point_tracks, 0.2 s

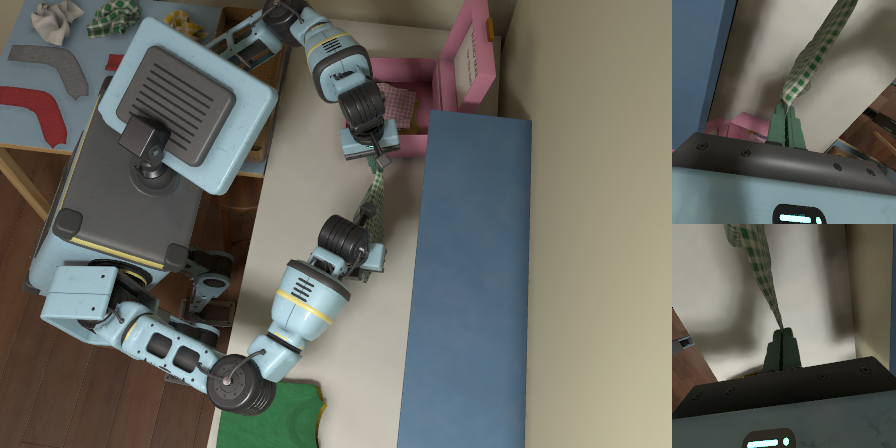R 58 90 1447, 22 30 93, 96 9 -26, 2. L 86 -121 1489, 19 48 86, -98 19 11, 2. Base. Camera 2399, -1 -44 -90
0: (352.0, 251.3, 1.335)
1: (358.3, 266.2, 1.449)
2: (368.6, 267.4, 1.444)
10: (367.5, 131.6, 1.386)
11: (370.8, 166.5, 1.490)
12: (381.0, 164.5, 1.488)
base: (0.000, 0.000, 0.000)

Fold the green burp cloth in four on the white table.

0: (355.1, 254.4, 1.332)
1: (364.3, 270.9, 1.444)
2: (373.8, 271.7, 1.438)
10: (370.4, 136.7, 1.397)
11: (376.7, 171.0, 1.499)
12: (386.0, 169.4, 1.496)
